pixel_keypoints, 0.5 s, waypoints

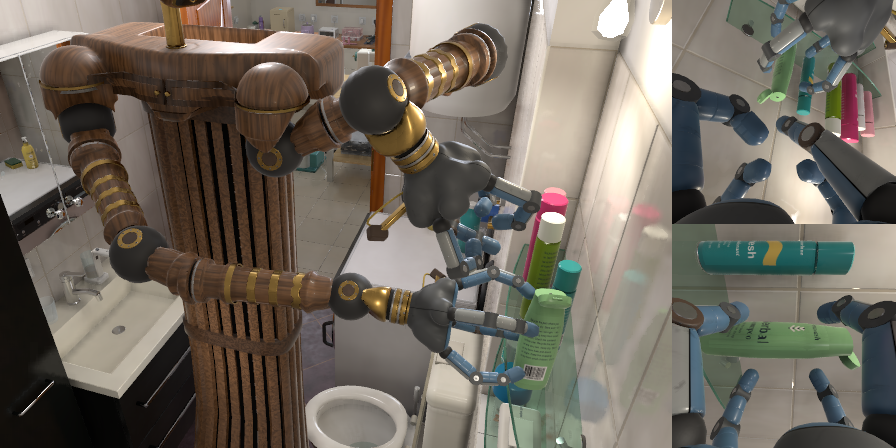R 297 175 879, 96 18 -20, -16 -25 -96, 110, tips 0 -66 179, 64 0 179, 0 64 179, -64 0 179. L 224 29 780, 64 63 44, -70 23 68, 14, tips 0 0 178, 34 0 132, 0 -34 132, -34 0 132. Camera 713, 0 -86 -52

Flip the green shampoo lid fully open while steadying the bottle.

R560625519628650521634641519t500500500i502500500m500502500r498500500 L605446498639532501663524497t500500501i500500500m500500500r500500500
